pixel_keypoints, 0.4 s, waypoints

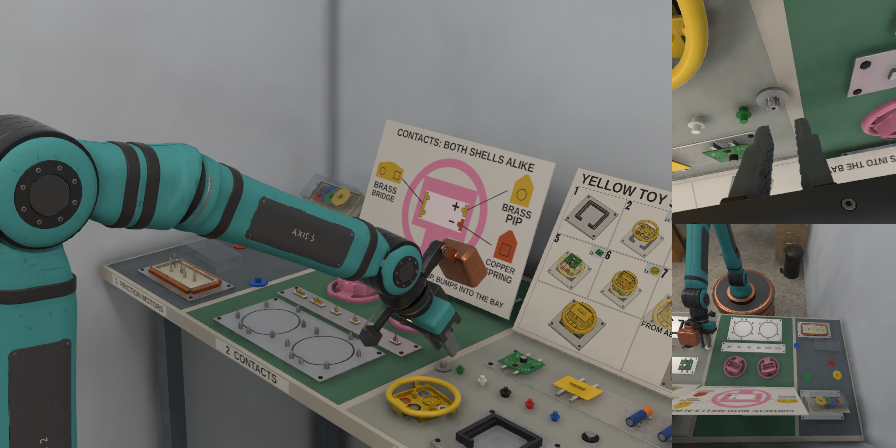R 171 190 1466, 45 61 65, -66 -26 71, 20. Camera 1513, 1 -94 -34

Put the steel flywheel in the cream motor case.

R576638502616706502597692502
